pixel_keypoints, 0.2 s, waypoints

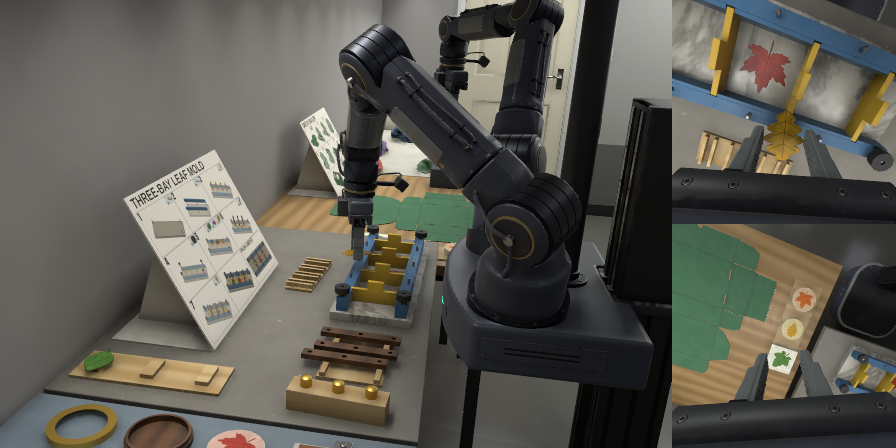R 303 -294 1758, -3 95 31, 25 31 -92, 36. L 45 54 1380, -4 95 31, 5 31 -95, 45. Base. Camera 570, 3 -95 -31

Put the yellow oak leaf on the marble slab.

R614269500 L536447539533532541535519535 B500500500
